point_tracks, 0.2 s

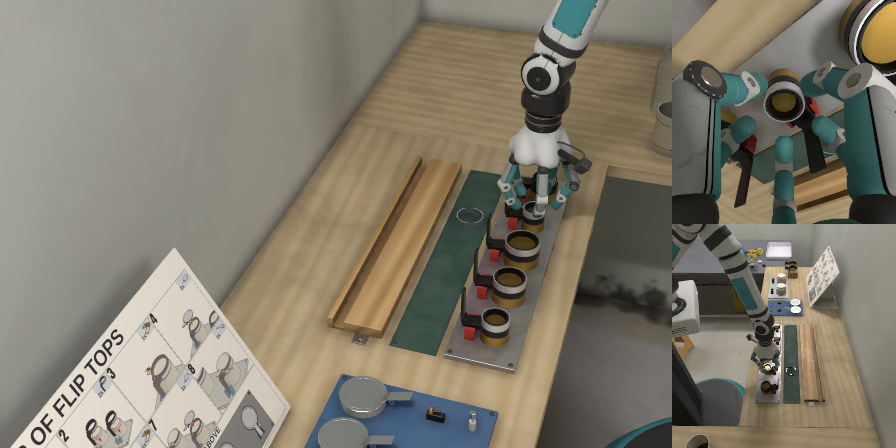R 350 -45 1646, 4 80 59, -93 -18 31, 53, tips 0 -35 147, 33 -11 146, 20 28 147, -20 28 146, -33 -10 147. Camera 1834, -4 -80 -60
0: (540.3, 138.7, 1.575)
1: (555.3, 200.9, 1.634)
2: (513.7, 193.8, 1.657)
3: (0.000, -0.035, 0.147)
4: (0.033, -0.011, 0.146)
5: (0.020, 0.028, 0.147)
6: (-0.020, 0.028, 0.146)
7: (-0.033, -0.010, 0.147)

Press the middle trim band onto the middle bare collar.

0: (537.2, 121.4, 1.557)
1: (553.7, 185.9, 1.615)
2: (509.5, 177.0, 1.643)
3: (0.000, -0.037, 0.146)
4: (0.035, -0.012, 0.146)
5: (0.022, 0.029, 0.147)
6: (-0.021, 0.030, 0.146)
7: (-0.035, -0.011, 0.147)
